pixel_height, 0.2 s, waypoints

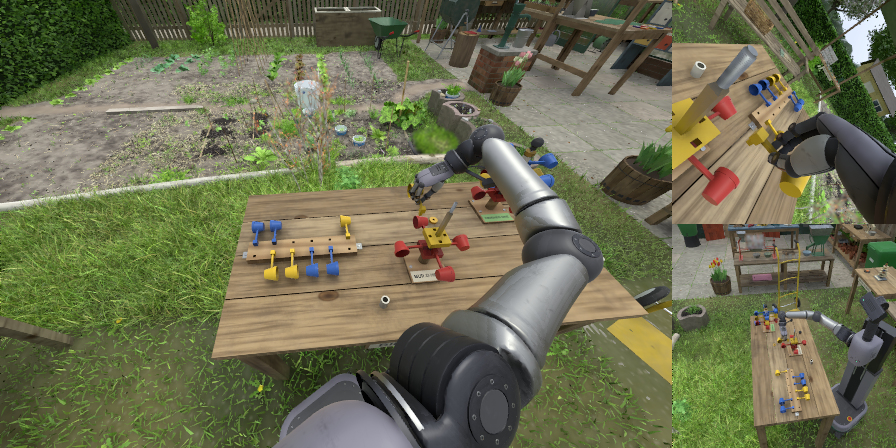R 240 444 463, -6 100 5, -99 -5 -12, 1, tips 13 34 104, 20 48 105, 5 47 105, -8 36 47. Base. Head -33 50. Camera 646, 0 77 64, 100 0 0

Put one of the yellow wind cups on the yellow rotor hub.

R435207196501500500499t501513495i499494498m499493496r500500500 B500500500 E501500
